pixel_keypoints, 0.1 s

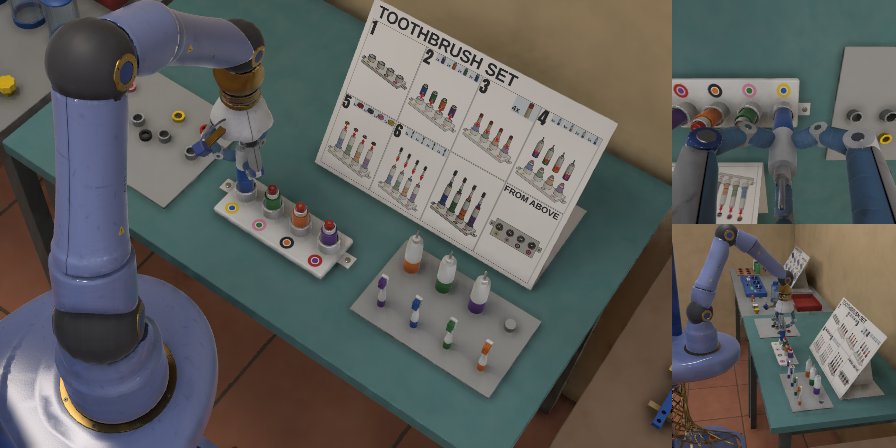R -145 -100 1567, -4 57 82, -41 -76 51, 19, tips 0 -19 132, 15 8 132, -15 8 132. Base. Camera 2186, 4 -57 -82

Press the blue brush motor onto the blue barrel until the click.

R405329500410413502405396497t500511493i485491489m516490488 B500500500
